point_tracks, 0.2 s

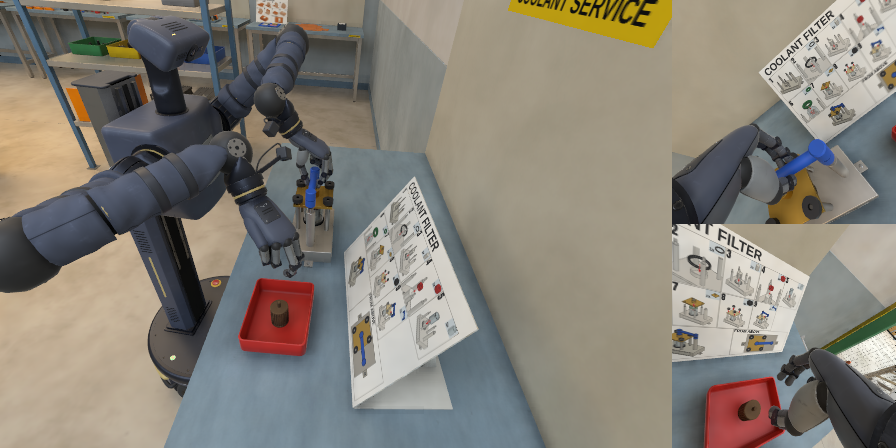R -106 72 630, -6 78 62, 73 46 -51, 38, tips 15 20 124, 24 73 126, 6 73 125, -10 40 66, -21 39 59. L -57 -111 841, -6 78 62, -100 -7 -1, 12, tips 15 -31 124, 24 -58 126, 7 -58 125, -10 -43 56, -22 -42 51. Base. Camera 1497, 6 -78 -62
0: (277.6, 210.6, 0.555)
1: (271.3, 252.4, 0.645)
2: (290.2, 267.9, 0.615)
3: (0.015, 0.020, 0.124)
4: (0.024, 0.073, 0.126)
5: (0.006, 0.073, 0.125)
6: (-0.010, 0.040, 0.066)
7: (-0.021, 0.039, 0.059)
10: (314.0, 136.6, 0.767)
11: (307.0, 179.8, 0.841)
12: (319.1, 180.7, 0.841)
13: (0.015, -0.031, 0.124)
14: (0.024, -0.058, 0.126)
15: (0.007, -0.058, 0.125)
16: (-0.010, -0.043, 0.056)
17: (-0.022, -0.042, 0.051)
base: (0.000, 0.000, 0.000)

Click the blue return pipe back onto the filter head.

0: (277.5, 210.6, 0.555)
1: (271.3, 252.3, 0.645)
2: (290.4, 267.9, 0.615)
6: (-0.010, 0.041, 0.065)
10: (314.0, 139.3, 0.771)
11: (309.2, 182.2, 0.845)
12: (316.9, 182.7, 0.845)
13: (0.018, -0.059, 0.113)
14: (0.021, -0.044, 0.120)
15: (0.005, -0.044, 0.118)
16: (-0.010, -0.042, 0.056)
17: (-0.021, -0.041, 0.052)
